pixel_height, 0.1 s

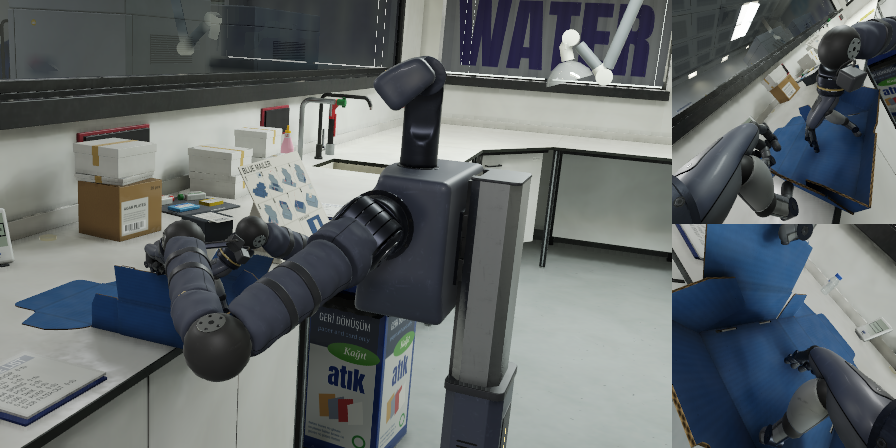R -266 607 1578, -2 100 -1, -99 -2 -11, 96, tips 16 -8 123, 21 105 124, 4 106 125, -12 107 121, -28 104 102. L -299 486 1436, -16 92 37, 35 40 -85, 29, tips 14 -16 107, 16 -77 107, 6 -44 75, -10 -40 66, -21 -39 60. Base. Camera 622, 1 23 97, 100 -6 0

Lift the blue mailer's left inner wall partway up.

R199320005500500495499t500501500m500494502r500499500l500500499 L176278141501499500498t503498499i500501500m500501499r500500501l500500501 B500500500
